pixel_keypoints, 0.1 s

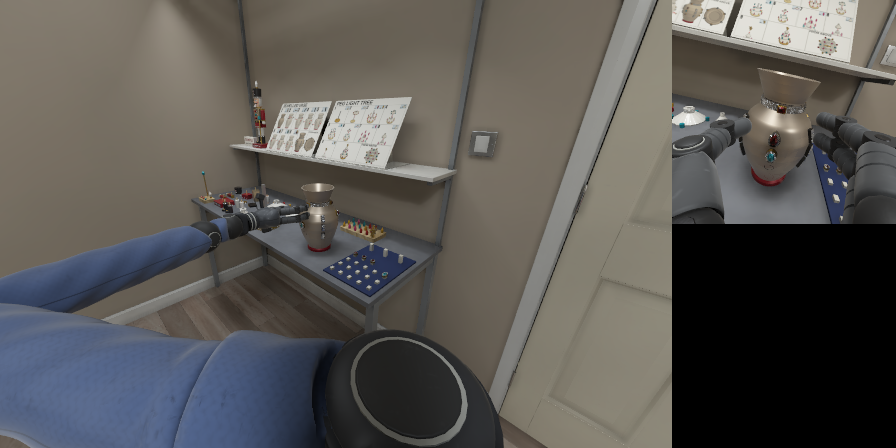R -152 -53 973, 65 -24 72, 76 11 -64, 83, tips 0 -54 175, 15 51 177, -15 51 177. Base. Head -72 22. Camera 1282, 0 -92 -38

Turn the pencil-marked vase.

R435461475445462499474458479t500474502i500525502m500525502 B500500500 E500500
